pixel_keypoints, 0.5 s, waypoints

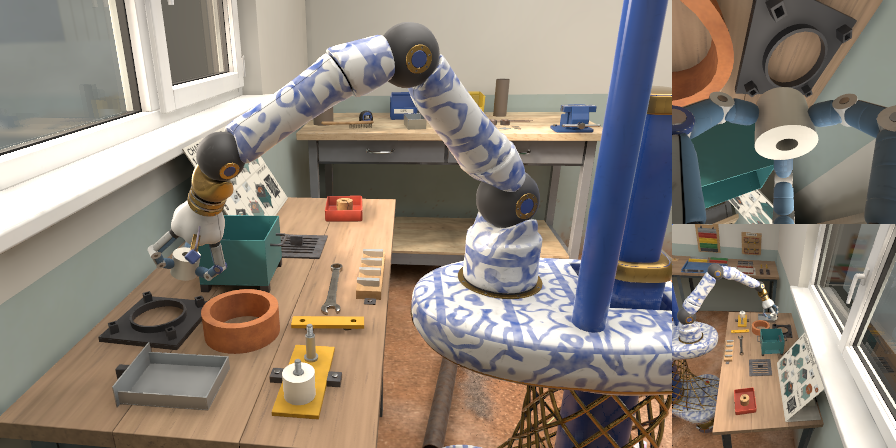R -274 72 920, -40 70 60, -83 -56 10, 45, tips 0 -31 134, 26 15 132, -26 14 132. Base. Camera 523, -2 -93 -36

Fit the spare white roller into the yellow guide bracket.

R448503403447597405420579406t500506497i492496497m507498498 B500500500
